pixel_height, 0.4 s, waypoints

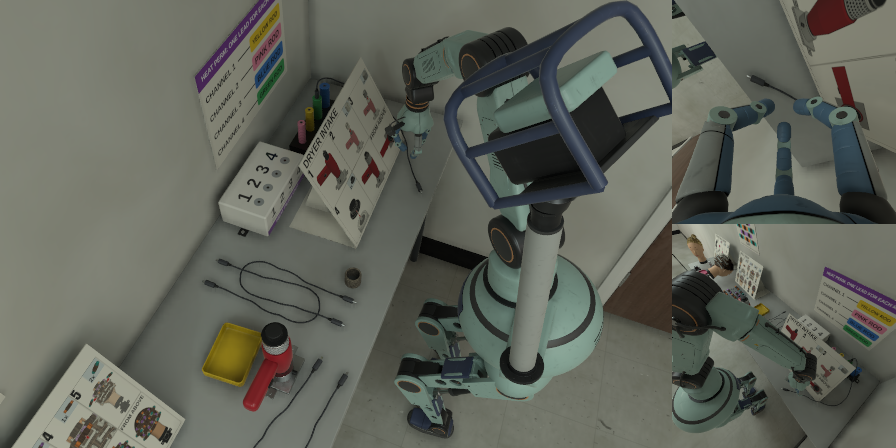R 208 1163 1102, 1 100 -5, -16 5 99, 26, tips 0 -21 147, 18 11 146, -18 11 146. Base. Camera 1276, 0 81 59, 100 0 0

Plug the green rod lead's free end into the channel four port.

R419172041488492498500t500500500i500500500m500500500 B500500500
